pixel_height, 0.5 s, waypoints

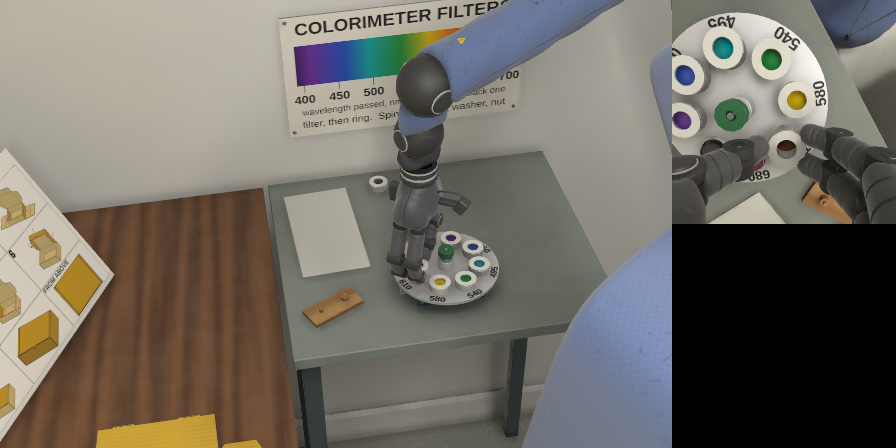R 81 1142 1263, 0 100 0, -47 0 -88, 26, tips 0 -25 177, 15 24 178, -15 24 178. Camera 1226, -3 64 77, 100 5 0

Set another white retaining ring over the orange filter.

R418265074500500500486t500510497i500492498m500492498
